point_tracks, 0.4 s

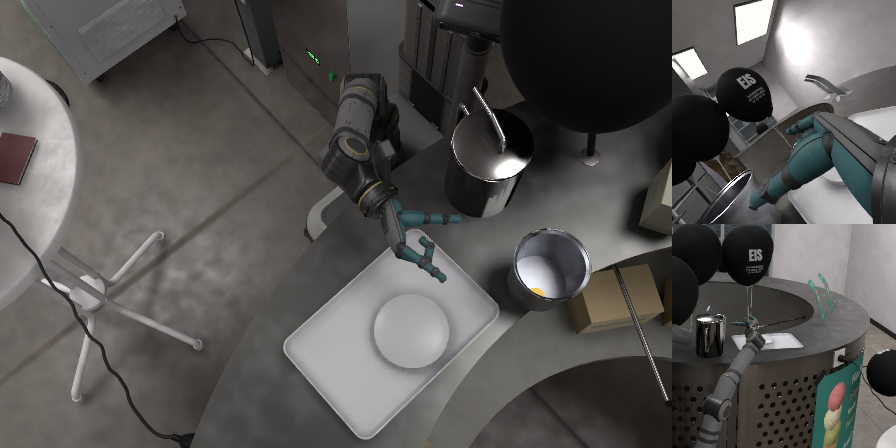R 163 34 973, 95 26 -14, -30 85 -44, 61, tips 13 -11 103, 13 89 104, 5 37 62. Camera 2329, -6 -36 -93
0: (367.7, 224.7, 0.990)
1: (452.9, 223.1, 0.991)
2: (440.5, 270.8, 0.956)
3: (0.013, -0.011, 0.103)
4: (0.013, 0.089, 0.104)
5: (0.005, 0.037, 0.062)

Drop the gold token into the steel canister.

done
